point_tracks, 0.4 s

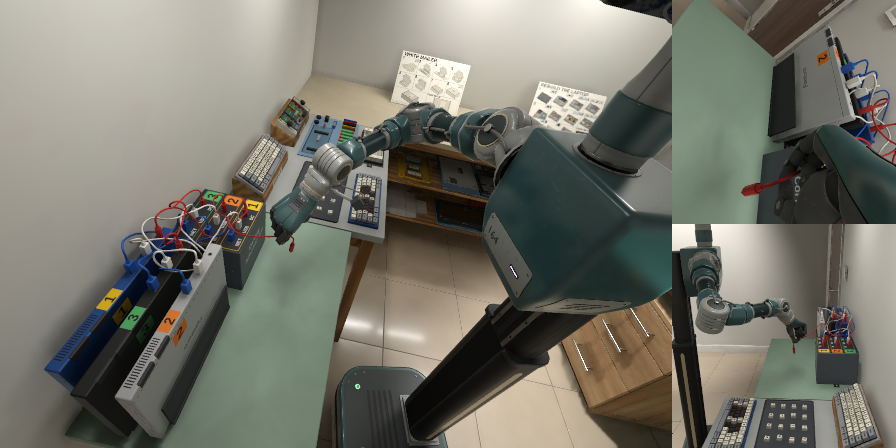R -126 37 773, -37 57 74, -54 51 -67, 0, tips 16 42 107, 19 51 108, 7 45 63, -10 43 56, -22 42 51. Base. Camera 716, 16 -72 -68
0: (298.3, 208.8, 0.685)
1: (287.1, 235.5, 0.780)
2: (281.8, 239.9, 0.767)
3: (0.016, 0.042, 0.107)
4: (0.019, 0.051, 0.108)
5: (0.007, 0.045, 0.063)
6: (-0.010, 0.043, 0.056)
7: (-0.022, 0.042, 0.051)
base: (0.000, 0.000, 0.000)

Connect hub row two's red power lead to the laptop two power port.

0: (289.5, 218.8, 0.719)
1: (286.3, 247.9, 0.811)
2: (280.3, 251.5, 0.799)
3: (0.019, 0.056, 0.098)
4: (0.022, 0.038, 0.099)
6: (-0.011, 0.044, 0.055)
7: (-0.021, 0.041, 0.051)
